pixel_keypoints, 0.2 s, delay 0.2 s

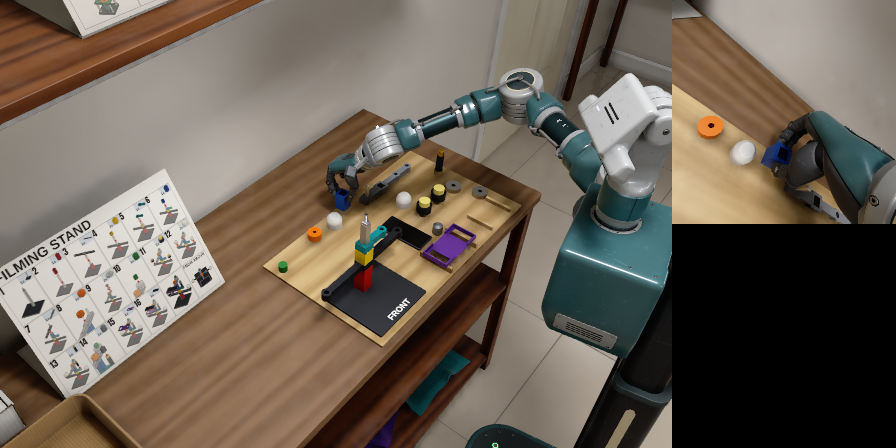R 17 -76 1688, -1 72 69, -78 -43 44, 24, tips 15 27 124, 23 65 126, 6 66 125, -9 40 61, -21 39 55. Base. Camera 1179, 1 -73 -69

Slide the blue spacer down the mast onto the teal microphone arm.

R511373431515438436506430433t502522494i499487497m500491497r500501496l500501497 B500500500
